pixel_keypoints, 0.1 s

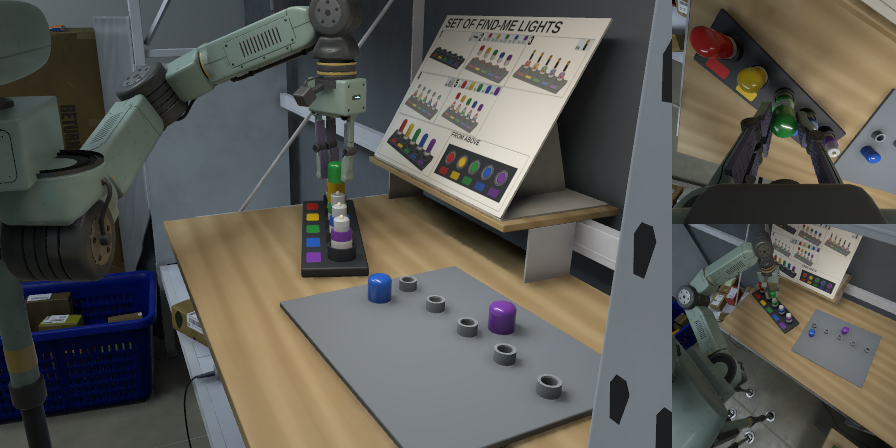R 2 -93 1037, 1 94 33, 72 23 -66, 30. Base. Camera 376, -1 -94 -33

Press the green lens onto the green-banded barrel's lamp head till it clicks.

R500308500492413497509419503
